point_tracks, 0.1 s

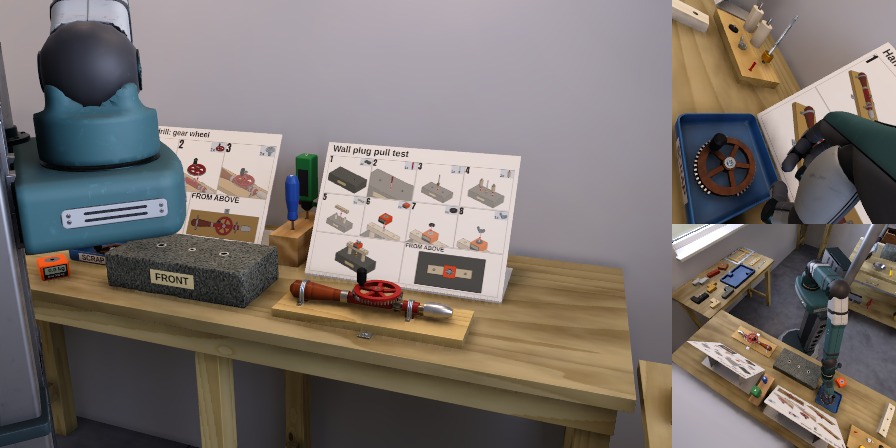R -471 -22 1484, 1 95 30, -26 -29 92, 6, tips 18 32 106, 18 62 107, 6 43 75. Base. Camera 557, 0 -95 -32
0: (121.7, 161.3, 1.448)
1: (127.1, 214.9, 1.472)
2: (127.4, 211.8, 1.496)
3: (0.018, 0.032, 0.106)
4: (0.018, 0.062, 0.107)
5: (0.006, 0.043, 0.075)
base: (0.000, 0.000, 0.000)

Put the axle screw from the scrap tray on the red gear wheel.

0: (110.4, 172.2, 1.472)
1: (115.9, 224.7, 1.498)
2: (115.9, 221.3, 1.522)
3: (0.018, 0.031, 0.106)
4: (0.017, 0.062, 0.107)
